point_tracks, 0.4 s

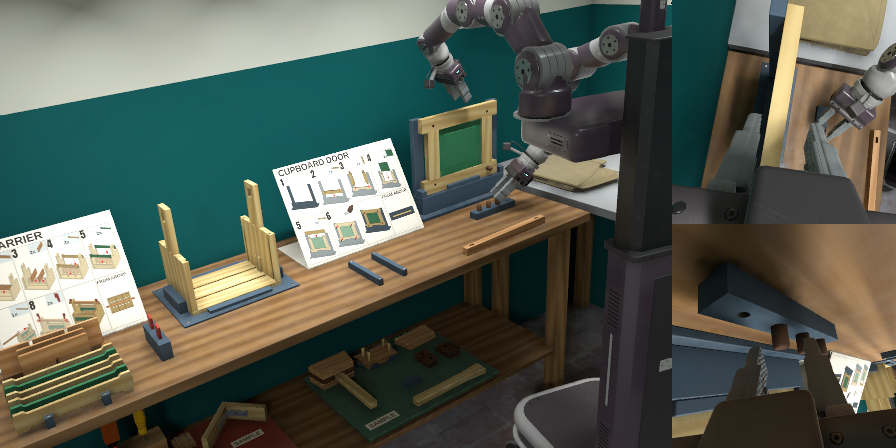R 520 -95 2139, -64 72 26, 5 38 -92, 36. L 398 -406 2112, 52 63 58, 54 28 -79, 42. Base. Camera 832, -9 -92 -38
0: (523.3, 165.9, 2.108)
1: (494.2, 190.6, 2.165)
2: (498.8, 196.4, 2.114)
10: (444.0, 66.4, 2.043)
11: (466.9, 96.5, 2.088)
12: (453.6, 93.9, 2.137)
base: (0.000, 0.000, 0.000)

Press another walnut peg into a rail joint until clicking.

0: (522.6, 170.3, 2.113)
1: (493.6, 194.8, 2.170)
2: (498.2, 200.8, 2.119)
